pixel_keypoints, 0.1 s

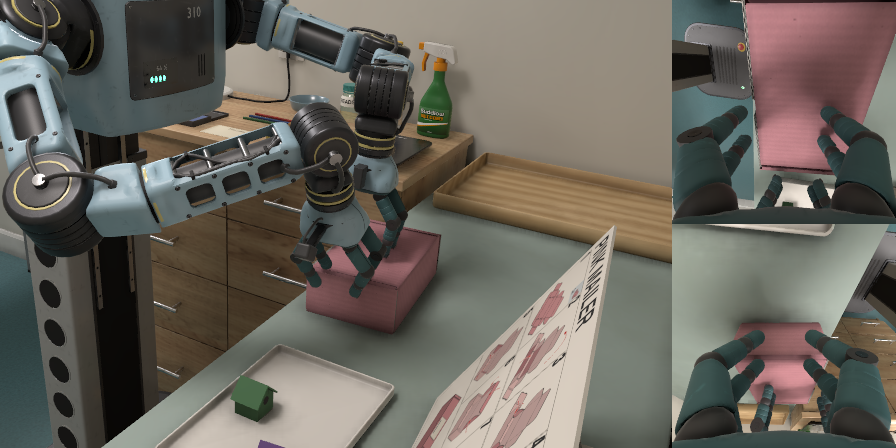R 7 69 935, 9 75 65, -91 -19 36, 41, tips 18 -28 131, 19 30 131, -19 30 131, -19 -31 131. L 35 17 1038, -12 90 41, 91 27 -31, 76, tips 18 46 132, 19 -46 131, -19 -46 131, -19 48 132. Base. Camera 1313, 5 -92 -39

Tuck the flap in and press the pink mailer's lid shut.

R468456483508577459473572465t500502500i500495500m500495500r500505500 L547384511565510503505485505t500501499i500499500m500499500r500500499 B500500500
